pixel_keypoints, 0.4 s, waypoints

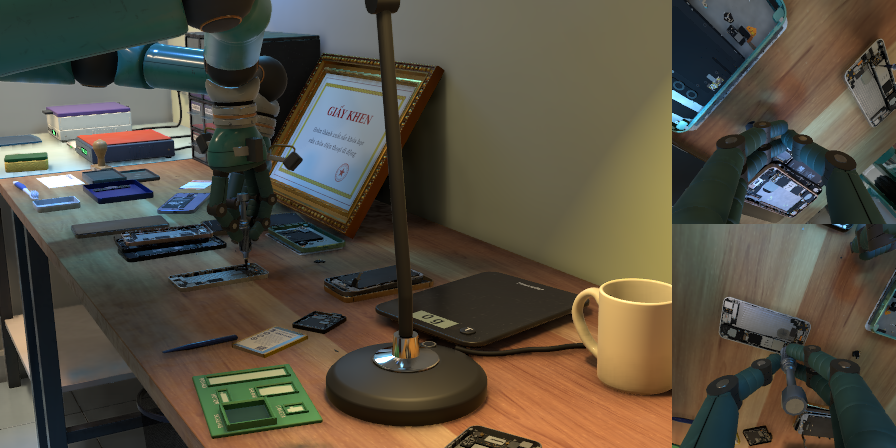R -131 9 1288, 4 97 25, 68 -20 70, 4, tips 0 -10 145, 12 10 146, -12 12 146. L -152 6 1442, -17 98 1, -34 -5 -94, 0, tips 0 6 145, 12 -4 146, -12 -3 146. Base. Camera 391, -2 -97 -25

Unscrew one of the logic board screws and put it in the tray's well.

R400383500400512502410507499t500513494i500492497m500487495 L415391500t500498499i500502499m500502500 B500500500
